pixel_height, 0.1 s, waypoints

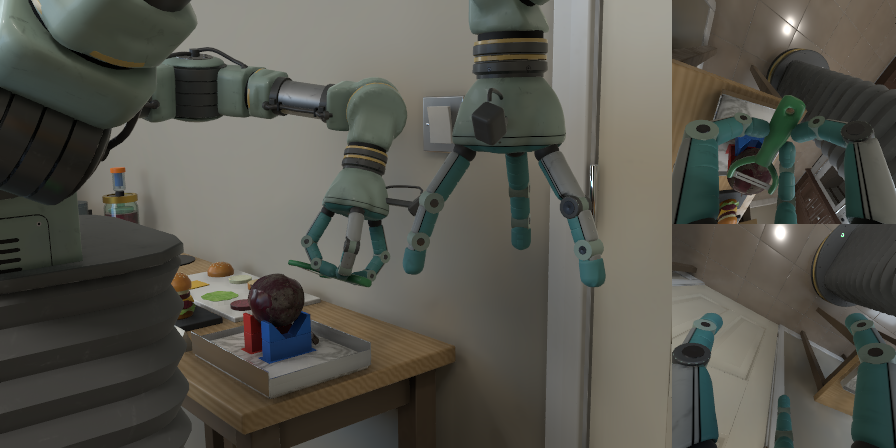R 143 135 603, 0 100 0, -61 0 79, 142, tips 0 -82 147, 71 41 147, -71 41 147. L -2 237 927, -24 93 -27, 11 -25 -96, 21, tips 0 17 130, 22 -13 133, -13 -3 130. Base. Camera 386, -1 17 99, 100 3 0

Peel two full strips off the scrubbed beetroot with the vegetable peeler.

R507253250500500500500 L331248186479486471486t500497498i489506494m505498498 B500499500
